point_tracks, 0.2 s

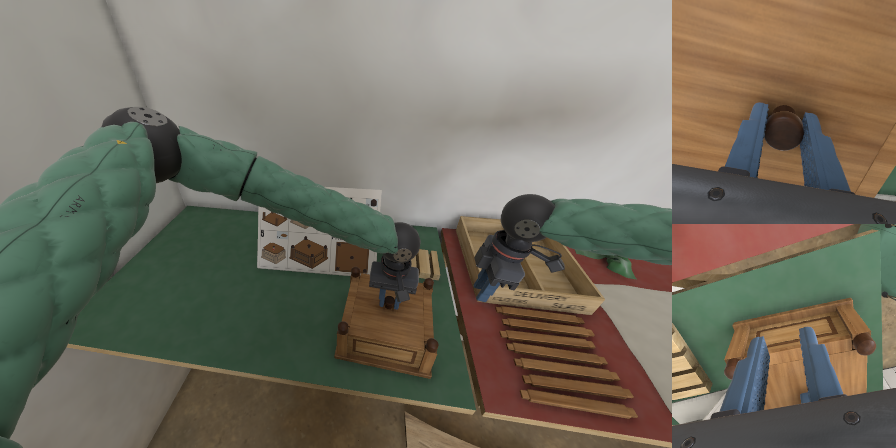R 334 152 646, -10 78 61, -21 59 -78, 26. L 140 206 739, 1 80 60, -98 -13 18, 27. Camera 735, 0 -80 -60
0: (505.0, 251.6, 0.573)
1: (478.6, 281.7, 0.664)
2: (482.6, 297.2, 0.628)
10: (393.7, 269.5, 0.667)
11: (379.3, 299.8, 0.744)
12: (397.4, 303.0, 0.735)

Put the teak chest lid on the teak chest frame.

0: (504.9, 251.5, 0.573)
1: (478.6, 281.7, 0.665)
2: (482.5, 297.1, 0.629)
10: (393.6, 269.9, 0.668)
11: (377.3, 299.8, 0.745)
12: (399.2, 303.6, 0.735)
